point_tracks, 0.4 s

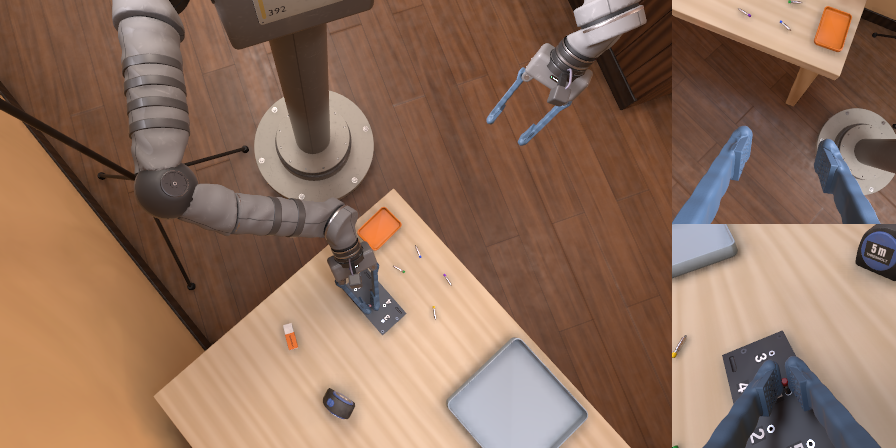R 81 194 993, 33 80 50, -91 42 -6, 5. L 353 -199 847, -25 47 85, -81 -59 9, 60. Camera 1053, 0 -15 -99
0: (353.6, 266.8, 0.933)
1: (373.9, 302.4, 0.994)
2: (364.6, 306.8, 0.992)
10: (549.9, 79.8, 0.746)
11: (492.8, 113.7, 0.851)
12: (526.0, 136.1, 0.844)

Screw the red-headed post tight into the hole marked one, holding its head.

0: (381.4, 264.1, 0.934)
1: (373.9, 305.7, 0.993)
2: (365.7, 303.8, 0.993)
10: (550.2, 80.0, 0.746)
11: (493.0, 113.9, 0.851)
12: (526.2, 136.3, 0.844)
